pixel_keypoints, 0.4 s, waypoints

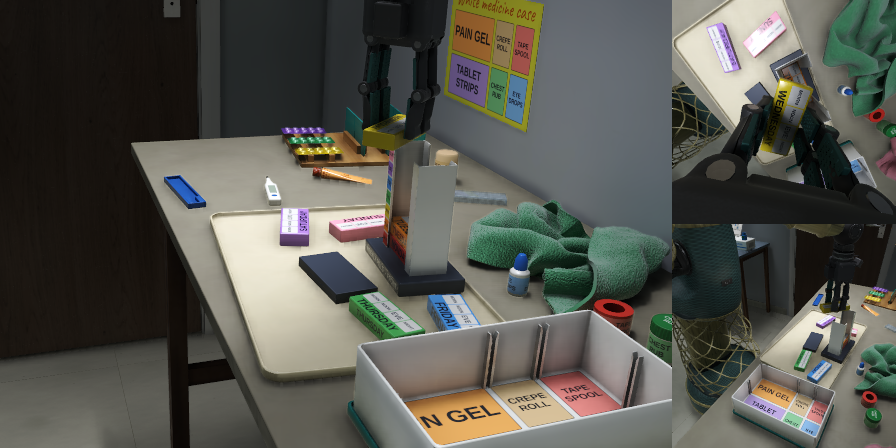R 70 -124 917, -5 93 36, 88 21 -42, 39. Camera 419, 5 -93 -36

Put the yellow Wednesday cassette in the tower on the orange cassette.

R592183518560340500605341534
